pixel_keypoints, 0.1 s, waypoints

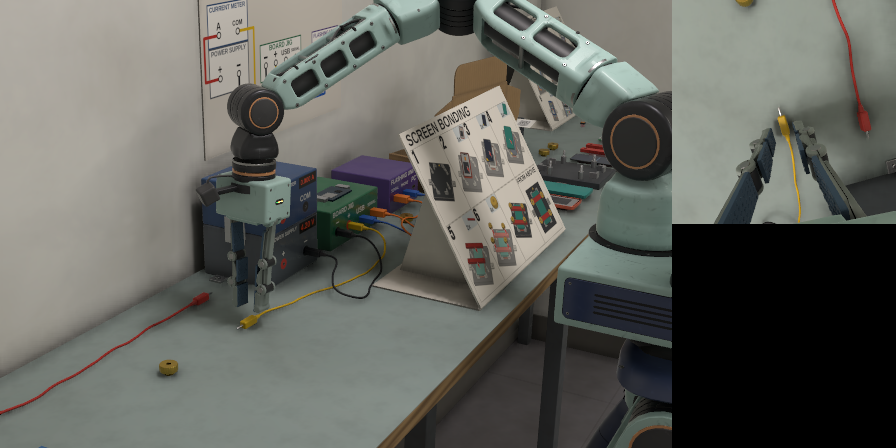R -128 105 1507, -5 96 27, -83 -19 52, 28. Base. Camera 659, 0 -94 -34

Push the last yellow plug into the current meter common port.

R416488500427608500402597500 B500499500
